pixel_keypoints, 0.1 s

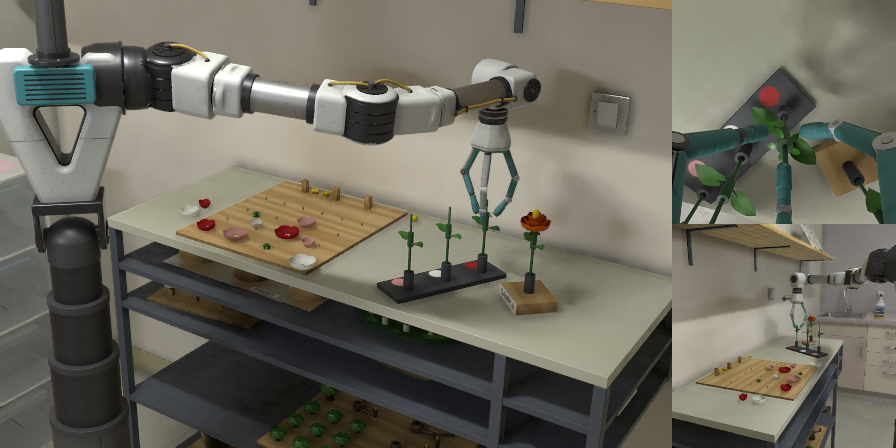R 323 -26 2073, -1 92 39, 68 29 -67, 36, tips 0 -23 200, 21 12 199, -23 13 200. Base. Camera 927, 1 -92 -39

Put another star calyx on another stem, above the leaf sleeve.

R652402500637474501659487499t500497500i502502500m499501500 B500500500
